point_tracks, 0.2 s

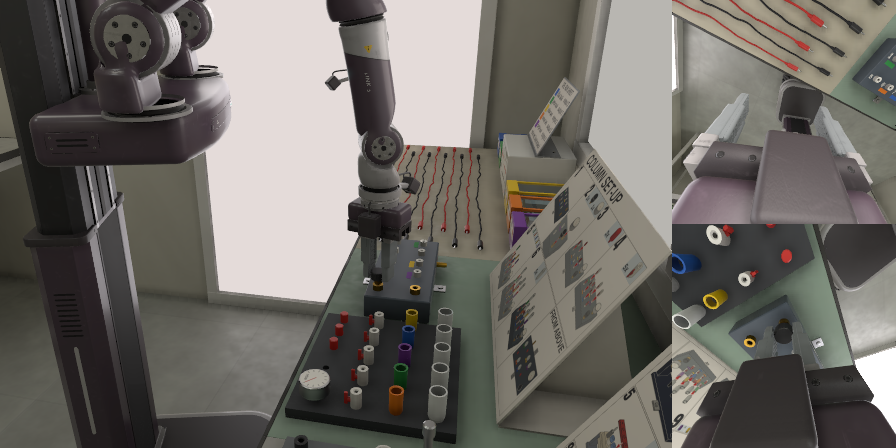R 73 79 958, 2 92 38, -86 -18 48, 25. L 77 -194 1289, 0 92 38, 6 38 -92, 94. Base. Camera 1297, -1 -92 -38
0: (378.6, 203.6, 0.912)
1: (389.5, 272.4, 0.947)
2: (366.2, 266.5, 0.968)
10: (369.6, 85.5, 1.243)
11: (371.5, 144.8, 1.236)
12: (365.8, 132.8, 1.342)
base: (0.000, 0.000, 0.000)

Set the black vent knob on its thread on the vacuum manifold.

0: (377.1, 204.4, 0.911)
1: (383.0, 274.6, 0.942)
2: (369.1, 265.7, 0.973)
10: (369.4, 85.4, 1.243)
11: (371.4, 144.7, 1.236)
12: (365.7, 132.7, 1.342)
